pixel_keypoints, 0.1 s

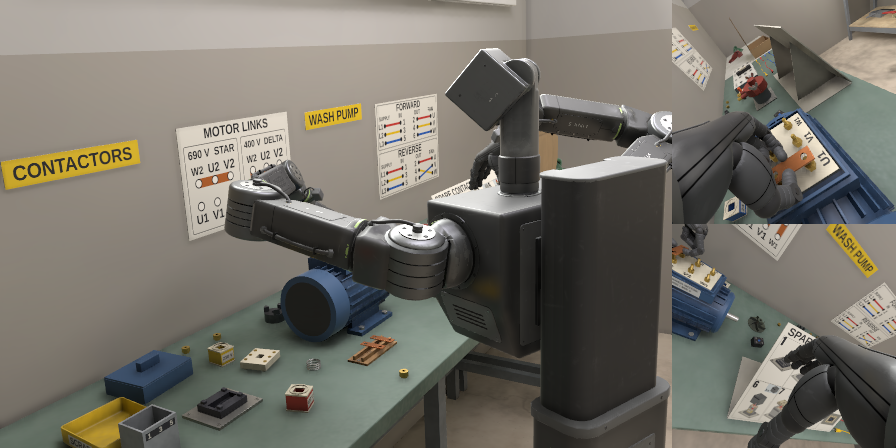R 346 -82 1513, 7 97 23, -55 -16 82, 81, tips 13 -10 103, 18 89 104, 3 90 105, -11 90 102, -24 88 86. L -7 50 1529, 24 96 11, -56 24 -79, 5, tips 15 -25 91, 15 -49 92, 5 -38 54, -8 -35 48, -18 -34 44. Base. Camera 599, -7 -97 -23

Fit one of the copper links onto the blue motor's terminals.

R650366500667449500635441500 L482456500493533502498531499t501495498i501504498m500500500r500500500l500500500 B500500500
